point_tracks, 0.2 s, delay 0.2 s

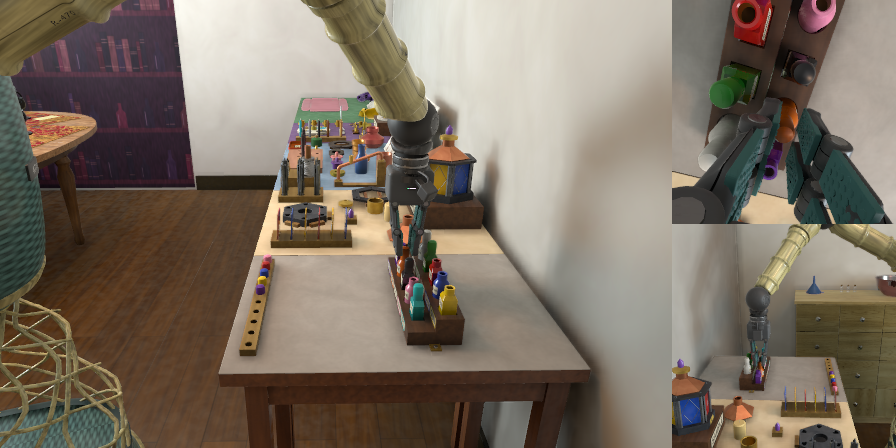R 133 35 940, 0 92 38, -100 1 -2, 17. Camera 494, 0 -92 -39
0: (408.2, 181.2, 0.894)
1: (414.2, 241.0, 0.941)
2: (395.0, 241.1, 0.940)

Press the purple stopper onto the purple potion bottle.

0: (408.7, 178.7, 0.893)
1: (417.2, 238.8, 0.939)
2: (392.1, 238.9, 0.938)
